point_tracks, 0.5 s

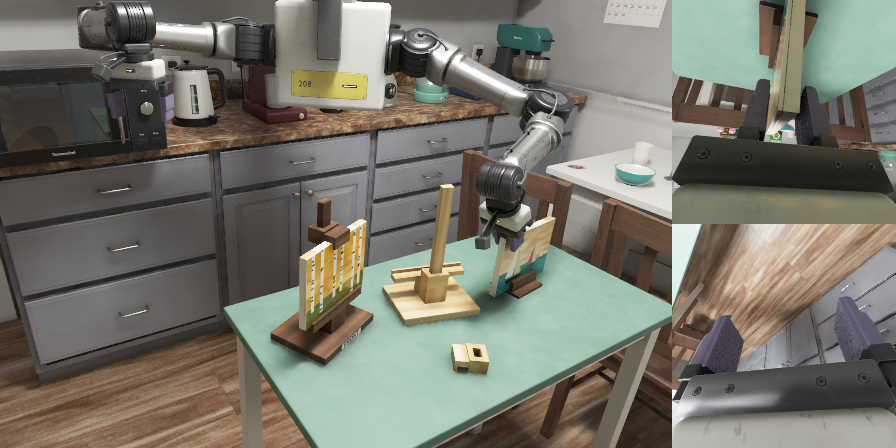R -396 -228 1045, -4 90 43, -99 -8 9, 94. L 386 34 1139, 33 68 65, -62 -36 70, 29. Base. Camera 654, 4 -90 -43
0: (133.9, 49.9, 0.993)
1: (168.5, 113.2, 1.040)
2: (115.0, 109.6, 1.050)
10: (501.8, 199.9, 1.061)
11: (499.0, 234.2, 1.156)
12: (517.7, 242.6, 1.122)
base: (0.000, 0.000, 0.000)

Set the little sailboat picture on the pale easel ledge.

10: (502.0, 200.4, 1.062)
11: (502.8, 236.3, 1.151)
12: (514.0, 241.3, 1.130)
